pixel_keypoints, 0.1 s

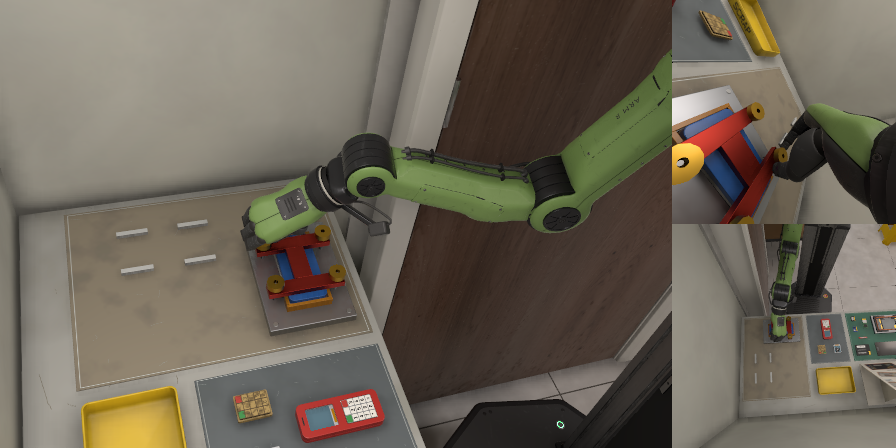R -108 25 1073, -34 31 89, -86 29 -43, 11, tips 14 29 125, 15 66 126, 6 43 74, -10 40 66. Base. Camera 1706, 11 -66 -74

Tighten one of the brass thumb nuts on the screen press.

R443476502434521499421526504t502517495i502484494m500500498r500500498 B500500500
